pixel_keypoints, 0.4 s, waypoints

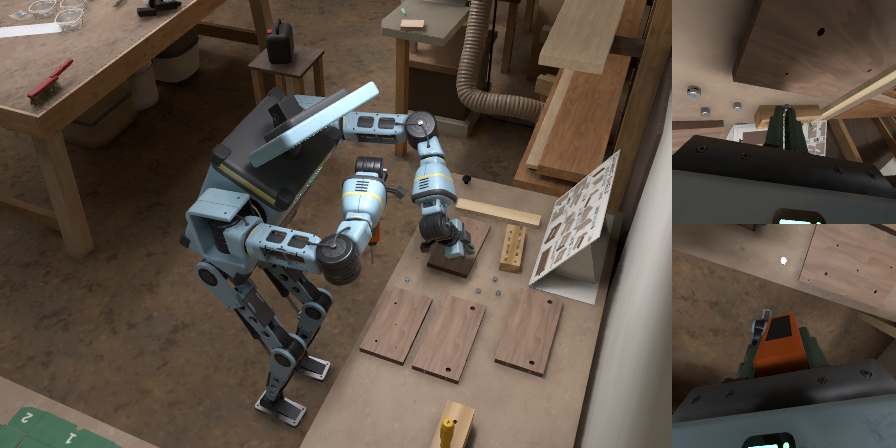R 102 7 1914, 6 73 68, 9 67 -73, 42. L 412 78 2035, 62 34 71, 2 -91 41, 5. Base. Camera 2312, -5 -73 -68

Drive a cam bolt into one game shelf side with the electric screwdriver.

R533455500533493498536511502 L620512502641534496638540500 B500500500
